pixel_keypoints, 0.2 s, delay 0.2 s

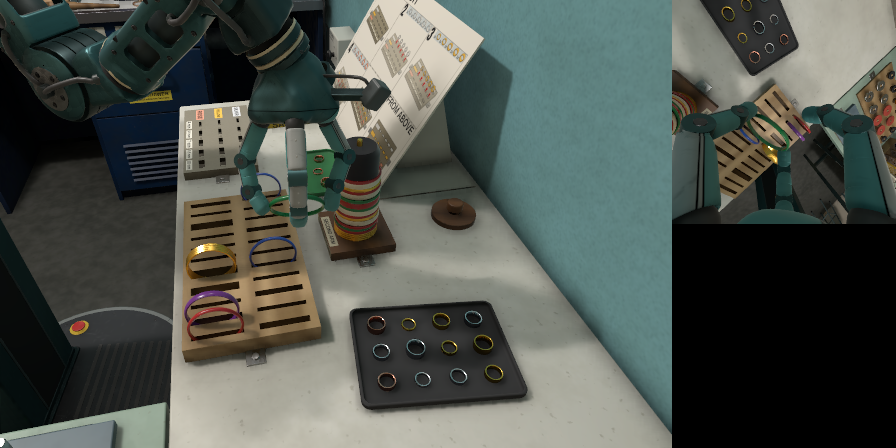R -43 -20 541, 2 95 31, -81 19 -56, 64, tips 0 -44 153, 29 16 151, -38 22 152. Base. Camera 1325, 1 -77 -64

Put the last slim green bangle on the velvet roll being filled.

R484263467514398526461425570t500508499i500500500m509494498
